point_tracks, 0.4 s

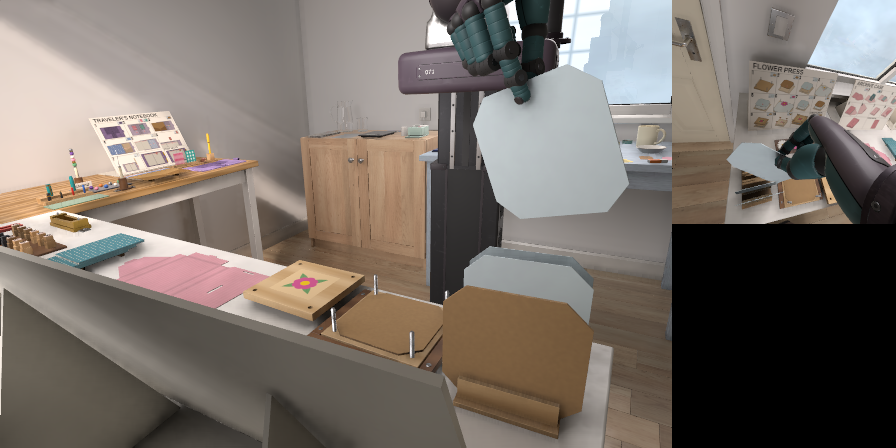R 175 -127 385, 25 96 8, -88 27 -39, 0, tips 15 42 125, 16 53 126, 6 44 65, -10 41 58, -21 41 53. Base. Camera 331, -6 -95 -31
0: (494.3, -45.0, 0.375)
1: (530.8, 84.8, 0.389)
2: (515.6, 87.7, 0.381)
3: (0.015, 0.042, 0.125)
4: (0.016, 0.053, 0.126)
5: (0.006, 0.044, 0.065)
6: (-0.010, 0.041, 0.058)
7: (-0.021, 0.041, 0.053)
base: (0.000, 0.000, 0.000)

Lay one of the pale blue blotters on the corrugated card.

0: (433.7, -5.4, 0.469)
1: (479.7, 78.3, 0.431)
2: (460.7, 86.6, 0.437)
3: (0.016, 0.050, 0.121)
4: (0.017, 0.045, 0.123)
7: (-0.020, 0.041, 0.053)
